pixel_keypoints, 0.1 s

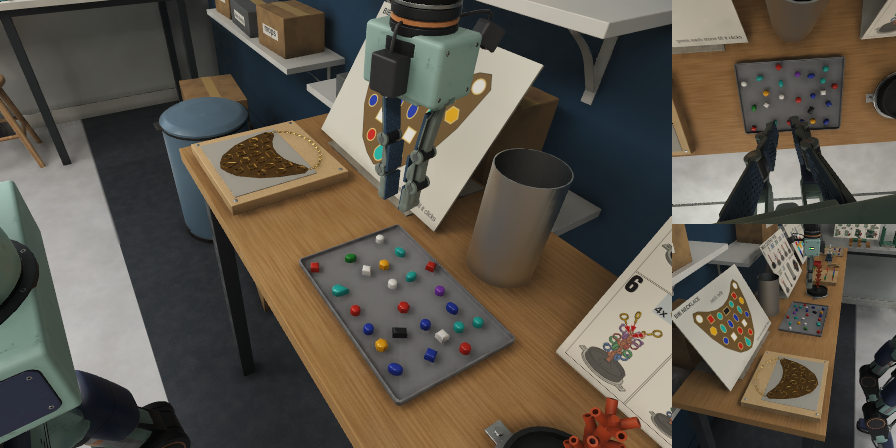R 76 -44 528, -3 77 63, 65 50 -58, 21. Base. Camera 489, 2 -77 -63

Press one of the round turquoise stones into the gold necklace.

R604363520574485515598506522 B500500500
